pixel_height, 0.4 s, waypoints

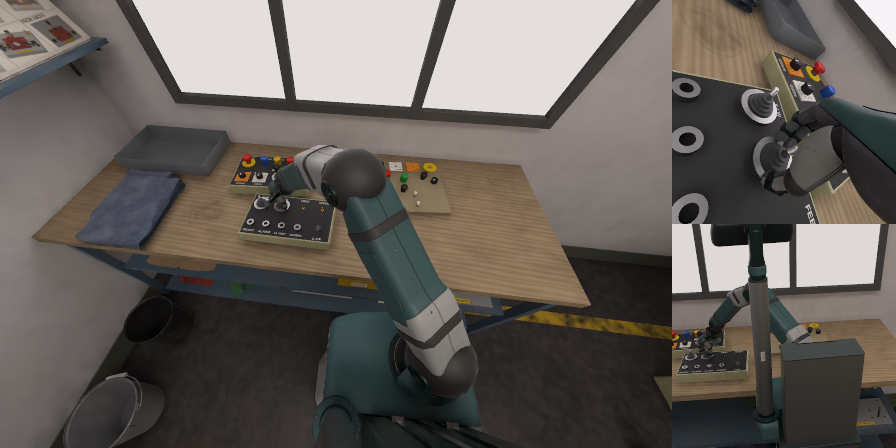R -213 671 561, 1 100 -1, -58 2 81, 42, tips 15 20 124, 24 78 126, 7 75 126. Base. Camera 747, 0 82 57, 100 0 0

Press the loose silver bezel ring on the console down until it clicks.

R280199094500501500544t500478500i499520498m499532497
